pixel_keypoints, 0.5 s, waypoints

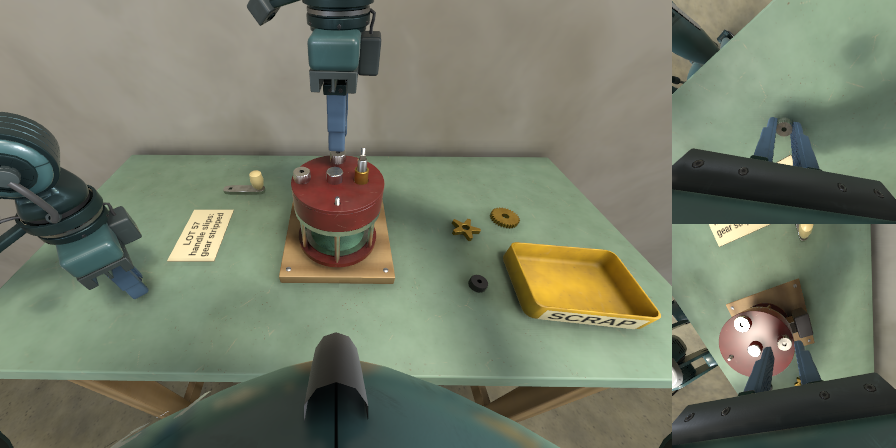R 3 -121 367, 0 69 72, 10 -72 69, 30. L -292 84 394, 0 70 72, -66 -54 52, 20. Base. Head 0 46. Camera 356, 0 -70 -72

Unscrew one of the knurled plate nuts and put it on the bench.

R502245569499405554503377550 L243500503297579489301592516 B500500500 E500500
